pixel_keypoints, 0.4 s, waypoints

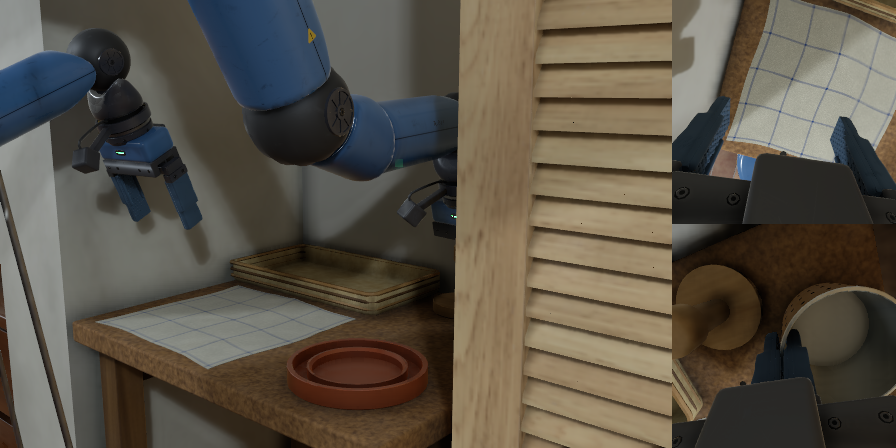R 191 83 1001, 18 94 31, 61 14 -78, 7. L -235 -15 1032, 25 83 50, 81 10 -58, 94. Base. Camera 330, -1 -98 -19

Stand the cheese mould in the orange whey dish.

R612424471618553470629558475 L295366501358488500301476500 B500500500
